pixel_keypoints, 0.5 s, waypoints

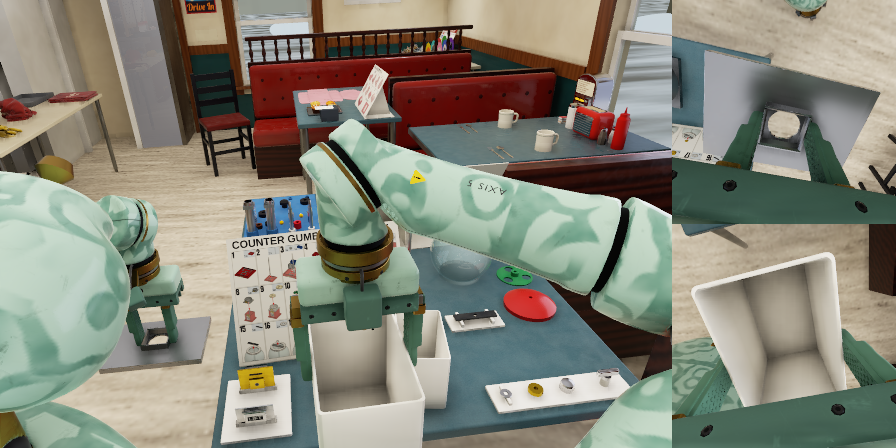R 24 143 479, 5 89 46, 99 -10 9, 100. L -298 185 752, 4 89 46, -99 8 -7, 43. Base. Camera 778, -4 -89 -46

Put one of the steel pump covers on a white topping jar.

R518556501471709501572689499 L304573500305666501337661500 B513552501
